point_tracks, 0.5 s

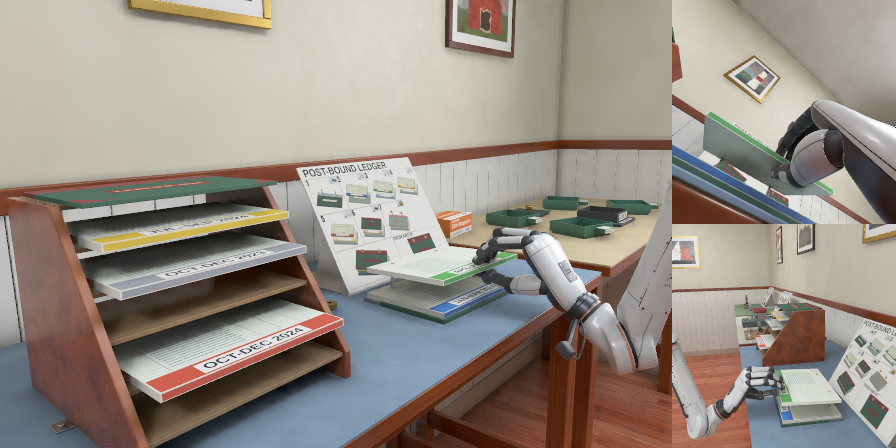R 285 69 1043, -69 -2 72, -9 -99 -11, 4, tips 19 39 179, 29 64 169, 7 64 165, -16 68 165, -39 81 155. Base. Camera 351, -2 -98 -18
0: (537.7, 262.4, 0.956)
1: (479.4, 263.6, 1.045)
2: (478.7, 251.8, 1.042)
3: (0.019, 0.039, 0.179)
4: (0.029, 0.064, 0.169)
5: (0.007, 0.064, 0.165)
6: (-0.016, 0.068, 0.165)
7: (-0.039, 0.081, 0.155)
base: (0.000, 0.000, 0.000)

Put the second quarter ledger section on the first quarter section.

0: (537.1, 271.5, 0.959)
1: (479.0, 271.1, 1.048)
2: (478.4, 261.2, 1.045)
3: (0.021, 0.069, 0.171)
4: (0.029, 0.056, 0.164)
5: (0.007, 0.054, 0.157)
6: (-0.017, 0.068, 0.166)
